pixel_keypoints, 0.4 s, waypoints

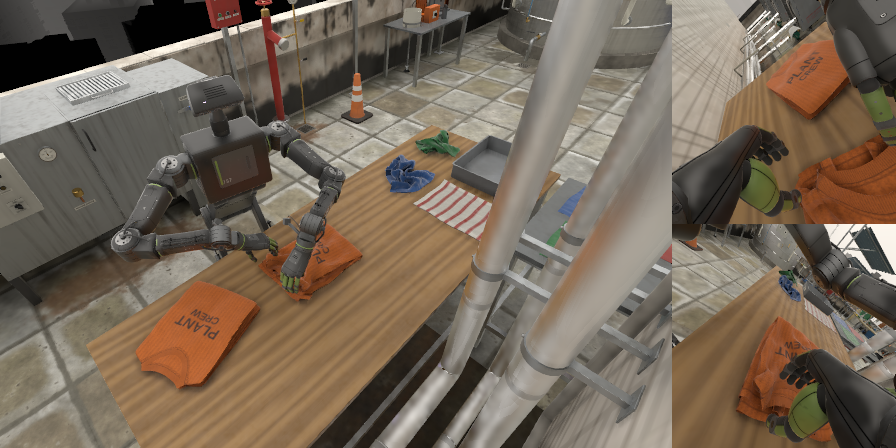R -272 113 1380, 12 67 73, 81 -49 32, 52, tips 15 13 124, 21 80 125, 4 80 125, -13 81 122, -28 83 109. L -142 194 1282, 7 70 71, 62 -59 52, 50, tips 15 -14 125, 21 -79 126, 4 -80 126, -13 -80 122, -28 -83 110. Base. Camera 1113, -4 -73 -68

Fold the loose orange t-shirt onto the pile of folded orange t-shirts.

R424505508420547500440532507t500499500i500502500m500501500r500501500l500500500 L456544504468568505453590499t500502500i500499500m500499500r500499500l500499500 B500500500
